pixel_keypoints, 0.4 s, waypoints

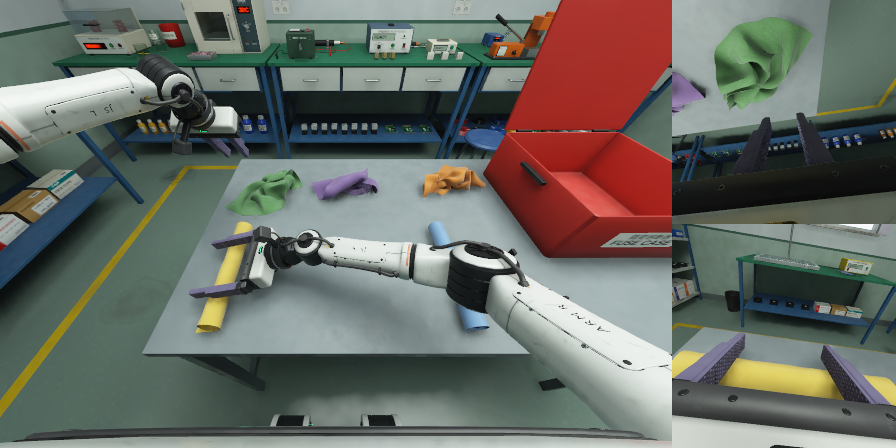R -298 101 527, -96 20 21, 0 -74 67, 120. L -280 -202 627, 0 13 99, -100 0 0, 40. Base. Head 0 48. Camera 1300, 0 -67 -74

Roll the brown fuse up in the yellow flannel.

R401552508344607510369529508 L377356501 B500500500
